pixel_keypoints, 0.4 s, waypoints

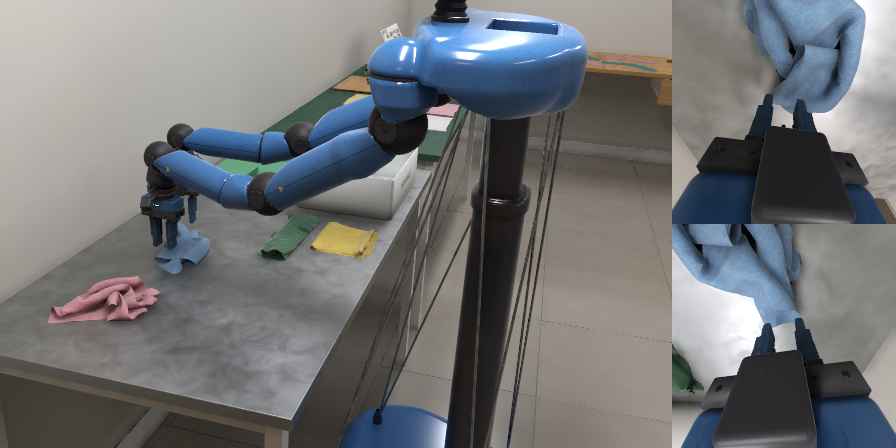R -412 -19 1980, -4 92 38, -99 -8 10, 31. L -430 45 1824, -4 92 38, 93 18 -33, 31. Base. Camera 1612, 4 -92 -38

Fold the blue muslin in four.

R346447507 L328479507 B500500500
